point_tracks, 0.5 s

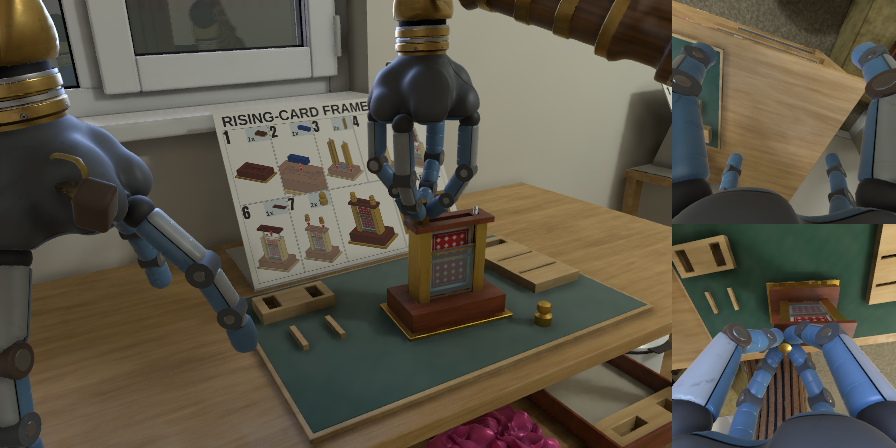R 106 -25 630, 5 94 35, 87 13 -47, 10, tips 0 -14 178, 16 -2 177, 3 15 177, -14 2 178. L -182 95 401, 12 91 41, -4 41 -91, 195, tips 0 110 179, 110 0 179, 0 -110 179, -110 0 179. Base. Camera 1127, -5 -94 -35
0: (420.2, 106.2, 0.588)
1: (407.5, 201.8, 0.637)
2: (430.3, 204.5, 0.623)
3: (0.000, -0.014, 0.178)
4: (0.016, -0.002, 0.177)
5: (0.003, 0.015, 0.177)
6: (-0.014, 0.002, 0.178)
10: (54.8, 204.0, 0.352)
11: (25.9, 454.0, 0.303)
12: (156.8, 273.8, 0.499)
13: (0.000, 0.110, 0.179)
14: (0.110, 0.000, 0.179)
15: (0.000, -0.110, 0.179)
16: (-0.110, 0.000, 0.179)
base: (0.000, 0.000, 0.000)

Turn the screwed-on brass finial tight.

0: (420.4, 106.3, 0.588)
1: (405.2, 201.6, 0.639)
2: (433.1, 205.1, 0.621)
3: (0.000, -0.018, 0.178)
4: (0.020, -0.002, 0.178)
5: (0.003, 0.018, 0.177)
6: (-0.017, 0.003, 0.178)
10: (54.6, 203.9, 0.352)
11: (25.6, 454.1, 0.303)
12: (156.7, 273.8, 0.499)
